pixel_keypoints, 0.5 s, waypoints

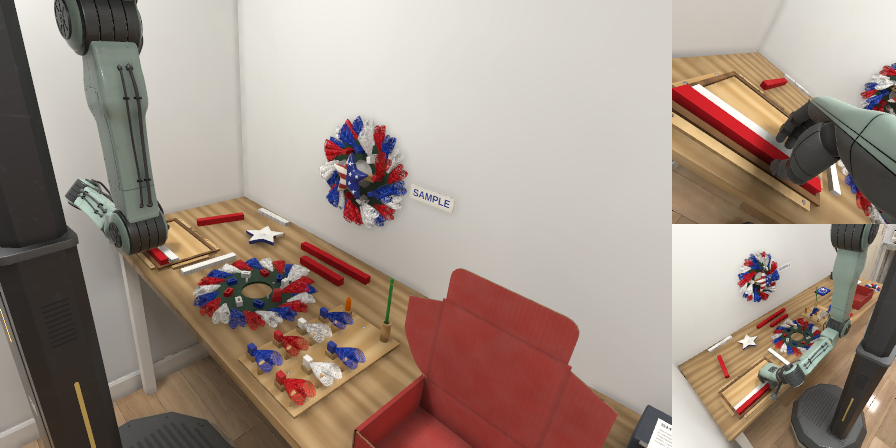R -597 57 1308, 7 85 53, 70 -41 58, 30, tips 19 32 149, 31 81 150, 8 81 150, -13 48 79. Camera 1479, 6 -91 -41

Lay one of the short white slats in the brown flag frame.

R318447527319501520334490530t500500500i500500500m500500500r500500500
